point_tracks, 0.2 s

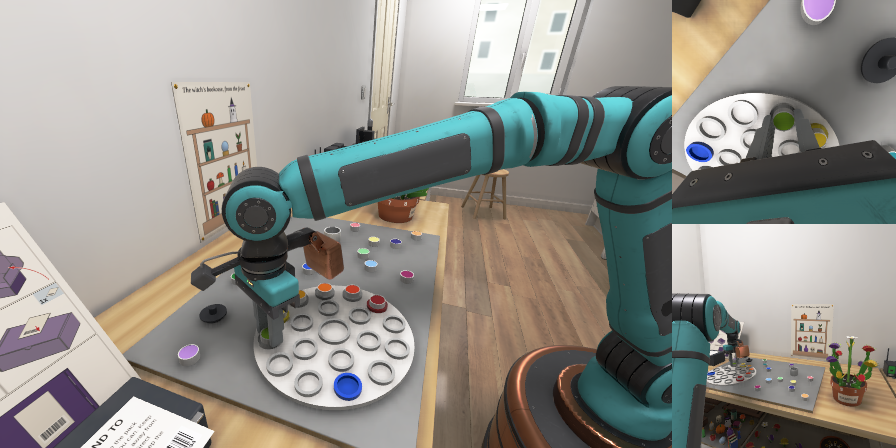R -109 176 511, -2 91 42, -68 -32 66, 28. Camera 417, 2 -91 -42
0: (263.3, 268.0, 0.461)
1: (276.8, 338.4, 0.496)
2: (260.9, 322.5, 0.527)

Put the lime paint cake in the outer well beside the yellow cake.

0: (263.4, 268.9, 0.462)
1: (272.3, 334.1, 0.506)
2: (265.6, 327.5, 0.519)
